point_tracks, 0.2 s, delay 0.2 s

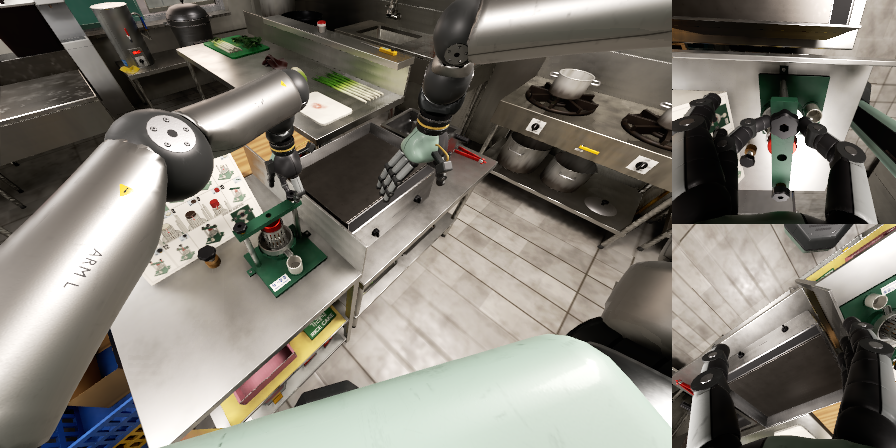R 183 -93 583, 0 63 78, -97 18 -15, 126, tips 0 -75 145, 23 74 147, 0 74 147, -23 74 147. L -129 -90 711, 0 64 77, 65 59 -48, 28, tips 0 24 145, 23 -77 145, 0 -21 147, -23 -77 146. Base. Camera 727, 0 -63 -78
0: (426.1, 139.0, 0.490)
1: (439.2, 179.3, 0.594)
2: (382.8, 189.0, 0.572)
3: (0.000, -0.075, 0.145)
4: (0.023, 0.074, 0.147)
5: (0.000, 0.074, 0.147)
6: (-0.023, 0.074, 0.147)
10: (284.2, 157.7, 0.619)
11: (295.4, 196.8, 0.700)
12: (286.2, 188.1, 0.723)
13: (0.000, 0.024, 0.145)
14: (0.023, -0.077, 0.145)
15: (0.000, -0.021, 0.147)
16: (-0.023, -0.077, 0.146)
base: (0.000, 0.000, 0.000)

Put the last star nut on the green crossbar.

0: (425.8, 139.1, 0.489)
1: (439.0, 179.3, 0.594)
2: (382.6, 189.0, 0.572)
10: (284.4, 158.9, 0.621)
11: (292.9, 196.7, 0.705)
12: (288.8, 189.9, 0.723)
13: (0.000, 0.012, 0.141)
15: (0.000, -0.003, 0.140)
16: (-0.023, -0.078, 0.145)
